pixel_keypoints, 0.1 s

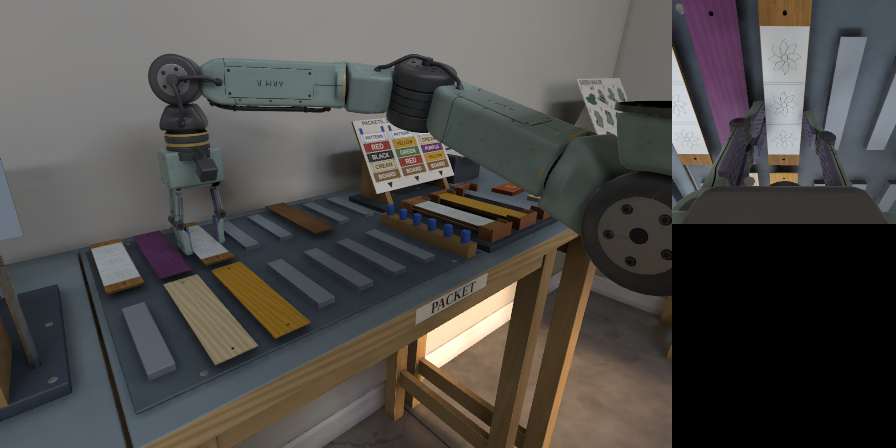R -226 21 633, 1 93 36, 80 -22 56, 46. Base. Camera 260, -1 -93 -36

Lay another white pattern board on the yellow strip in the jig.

R355412500348523503383511498 B500500500
